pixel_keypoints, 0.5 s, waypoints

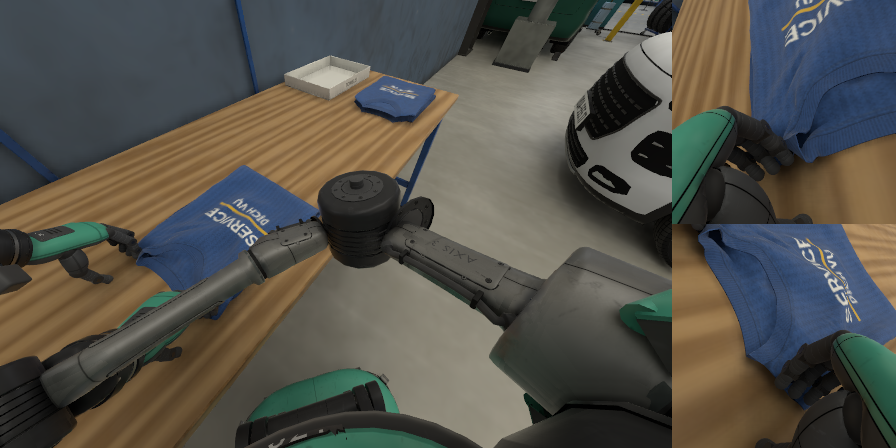R -258 181 380, -5 62 78, 5 -78 63, 44, tips 15 17 125, 21 76 126, 4 76 126, -12 77 122, -28 79 109. L -432 81 448, -5 62 78, -32 73 -60, 44, tips 15 -17 124, 21 -76 126, 4 -76 125, -12 -77 121, -28 -79 109. Base. Head -15 42. Camera 447, 4 -62 -78

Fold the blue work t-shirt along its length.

R301622492338688499355631491t500499500i500500500m500500500r499500500l500500500 L228506490269579496295543489t500500500i500499500m499499500r500500500l500500500 B500500500
